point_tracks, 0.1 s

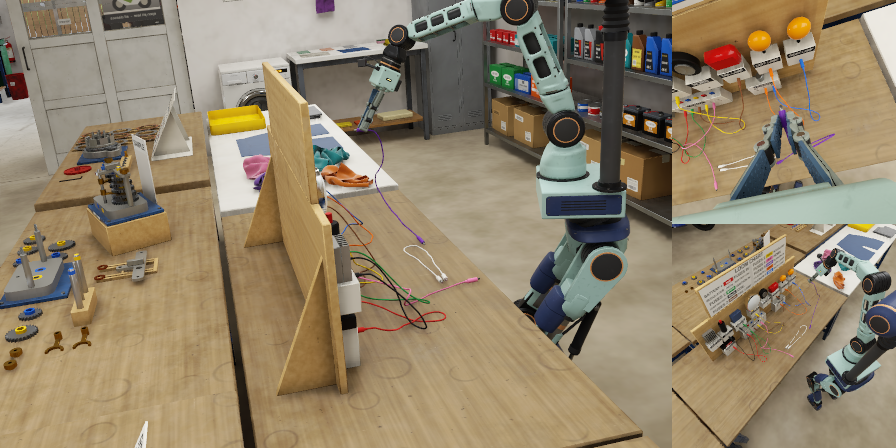R 88 -307 2184, -39 89 23, -19 -32 93, 10. Base. Camera 855, -10 -93 -34
0: (379.4, 86.7, 2.157)
1: (364.7, 124.1, 2.170)
2: (362.4, 122.2, 2.198)
base: (0.000, 0.000, 0.000)

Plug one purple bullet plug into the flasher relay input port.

0: (378.9, 103.1, 2.146)
1: (364.7, 140.7, 2.164)
2: (363.1, 139.3, 2.183)
